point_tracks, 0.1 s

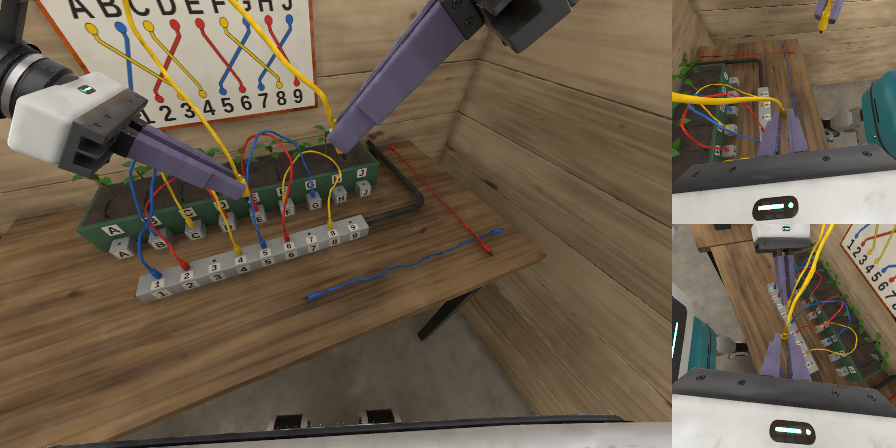R 10 -91 219, -59 42 69, 18 -76 62, 11. L -142 -54 311, 69 36 63, 32 63 -71, 12. Base. Camera 463, 0 -67 -74
0: (468.6, -8.8, 0.136)
1: (342.8, 138.2, 0.209)
2: (347.7, 122.2, 0.229)
10: (120.9, 131.0, 0.235)
11: (232.7, 190.1, 0.300)
12: (232.6, 178.6, 0.322)
base: (0.000, 0.000, 0.000)

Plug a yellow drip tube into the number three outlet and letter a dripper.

0: (404.8, 34.2, 0.149)
1: (306.2, 152.4, 0.225)
2: (311.7, 141.6, 0.238)
10: (62.0, 107.6, 0.224)
11: (191.6, 172.3, 0.293)
12: (193.3, 165.6, 0.308)
